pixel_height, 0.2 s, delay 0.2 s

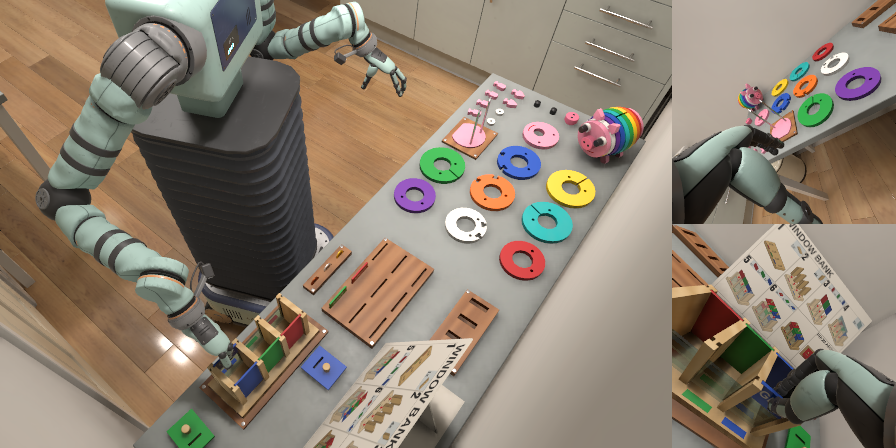R -234 916 334, 3 100 -6, 69 -6 -72, 0, tips 13 32 104, 17 43 106, 4 45 106. L 98 884 1043, 0 100 0, -96 0 28, 81, tips 13 10 103, 18 -89 104, 3 -90 105. Base. Camera 1023, -2 82 57, 100 3 0

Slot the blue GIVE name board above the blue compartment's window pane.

R225355105t502510497i500497498m500497499 L381088139500500500500 B500500500
